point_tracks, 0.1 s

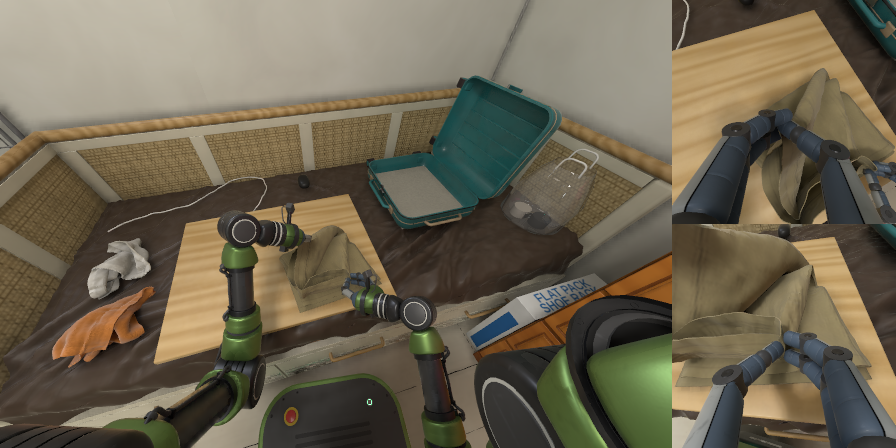R 49 178 703, -34 -20 92, 92 -25 29, 0, tips 0 -9 147, 12 8 148, -12 6 148. L -112 39 697, 14 8 99, 97 17 -15, 0, tips 0 1 144, 12 0 145, -12 -5 148. Base. Head -8 48. Camera 720, 0 -67 -74
0: (369.1, 299.1, 0.593)
1: (347.7, 280.6, 0.700)
2: (353.5, 278.6, 0.706)
3: (0.000, -0.009, 0.147)
4: (0.012, 0.008, 0.148)
5: (-0.012, 0.006, 0.148)
10: (285.5, 234.5, 0.579)
11: (302.2, 236.2, 0.696)
12: (296.1, 235.0, 0.699)
13: (0.000, 0.001, 0.144)
14: (0.012, 0.000, 0.145)
15: (-0.012, -0.005, 0.148)
base: (0.000, 0.000, 0.000)
head: (-0.138, 0.838)

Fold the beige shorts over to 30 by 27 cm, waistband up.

0: (369.4, 300.6, 0.593)
1: (348.0, 281.3, 0.700)
2: (353.8, 279.3, 0.706)
3: (0.000, 0.024, 0.126)
4: (0.012, -0.018, 0.133)
5: (-0.012, -0.018, 0.134)
10: (286.8, 235.7, 0.576)
11: (303.4, 236.9, 0.693)
12: (297.3, 235.8, 0.696)
13: (0.000, -0.025, 0.126)
14: (0.012, 0.020, 0.133)
15: (-0.012, 0.022, 0.132)
head: (-0.137, 0.839)
